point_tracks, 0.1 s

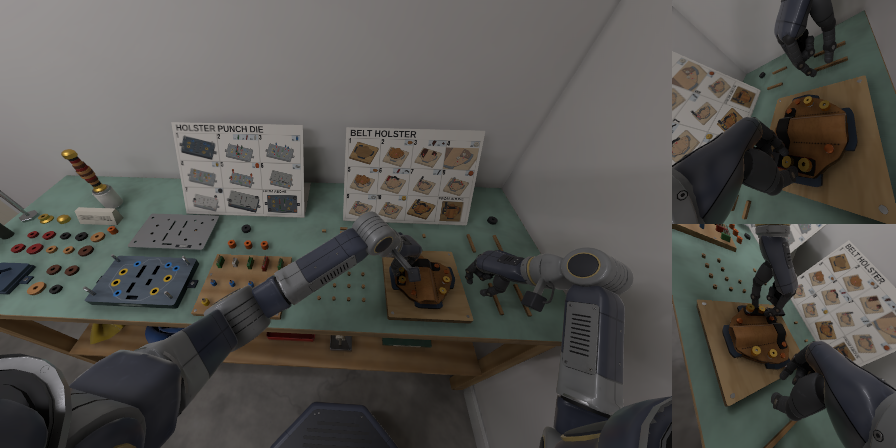R 353 155 626, 0 67 74, -57 -61 55, 12, tips 15 28 124, 15 65 125, 7 43 74, -10 40 66, -22 39 59. L 179 122 684, 0 67 75, -85 39 -34, 9, tips 18 -30 124, 15 -64 125, 6 -43 69, -10 -40 62, -22 -40 56. Base. Head 3 48. Camera 640, 0 -67 -74
0: (500.0, 257.6, 0.537)
1: (481.9, 289.6, 0.617)
2: (470.8, 280.1, 0.635)
3: (0.015, 0.028, 0.124)
4: (0.015, 0.065, 0.125)
5: (0.007, 0.043, 0.074)
6: (-0.010, 0.040, 0.066)
7: (-0.022, 0.039, 0.059)
10: (410.4, 240.6, 0.595)
11: (396.5, 270.0, 0.679)
12: (404.7, 265.2, 0.689)
13: (0.018, -0.030, 0.124)
14: (0.015, -0.064, 0.125)
15: (0.006, -0.043, 0.069)
16: (-0.010, -0.040, 0.062)
17: (-0.022, -0.040, 0.056)
base: (0.000, 0.000, 0.000)
head: (0.052, 0.838)

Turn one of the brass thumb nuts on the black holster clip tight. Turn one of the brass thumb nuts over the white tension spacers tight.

0: (499.9, 257.5, 0.537)
1: (481.8, 289.5, 0.618)
2: (470.9, 280.1, 0.635)
6: (-0.010, 0.040, 0.065)
7: (-0.021, 0.039, 0.059)
10: (409.8, 240.2, 0.597)
11: (396.5, 269.3, 0.682)
12: (403.7, 265.1, 0.691)
13: (0.015, -0.031, 0.125)
14: (0.015, -0.061, 0.125)
15: (0.006, -0.044, 0.074)
16: (-0.010, -0.040, 0.066)
17: (-0.021, -0.039, 0.060)
head: (0.054, 0.838)
